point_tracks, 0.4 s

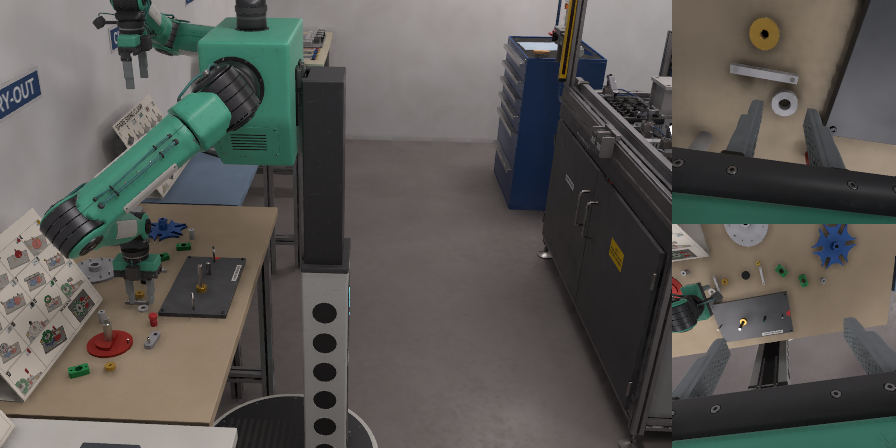R -529 -387 1897, -1 90 43, 5 -43 90, 110. L -505 193 1850, 0 90 43, 100 3 -5, 40. Base. Camera 1009, 1 -90 -43
0: (131.1, 31.9, 1.846)
1: (128.7, 83.9, 1.839)
2: (143.6, 72.0, 1.956)
10: (135.3, 256.5, 1.799)
11: (151.9, 297.7, 1.849)
12: (129.3, 296.9, 1.852)
base: (0.000, 0.000, 0.000)

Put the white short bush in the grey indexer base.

0: (131.1, 31.9, 1.846)
1: (128.7, 84.0, 1.839)
2: (143.5, 72.0, 1.956)
10: (136.4, 262.3, 1.806)
11: (152.9, 303.2, 1.856)
12: (130.4, 302.4, 1.859)
